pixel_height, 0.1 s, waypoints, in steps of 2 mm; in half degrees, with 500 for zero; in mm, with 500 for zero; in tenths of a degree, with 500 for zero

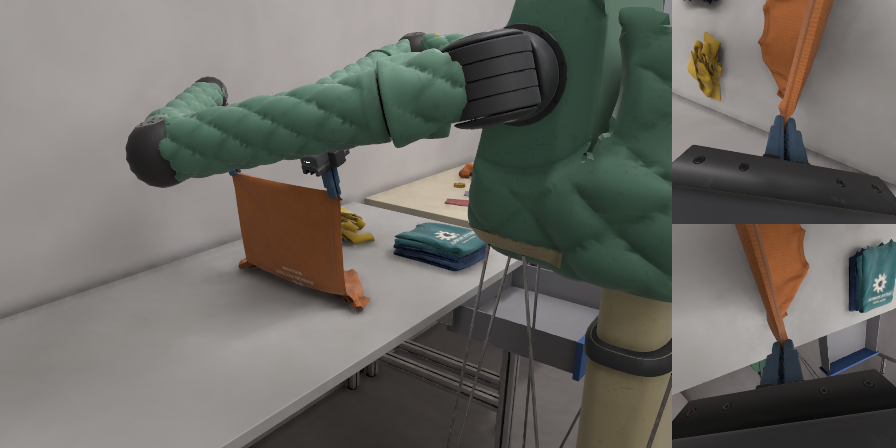R -3 371 1391, 21 95 25, 61 -33 72, 4. L -262 372 1606, 21 95 25, -60 33 -73, 4. Base. Camera 1473, 0 31 95, 100 0 0

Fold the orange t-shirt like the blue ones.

R324207535498500502499 L225183535495500504500 B500500500
